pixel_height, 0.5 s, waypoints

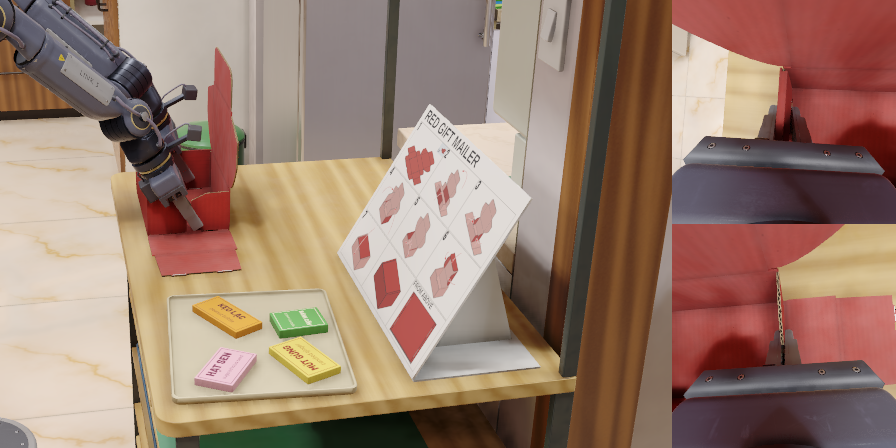R -227 792 1820, 48 87 13, 25 0 -97, 3. L -266 779 2028, 42 87 27, 24 18 -95, 19. Base. Camera 816, 1 40 92, 100 -3 0

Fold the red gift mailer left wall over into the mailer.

R193221021501499500498 L187180015504499499515 B500500500
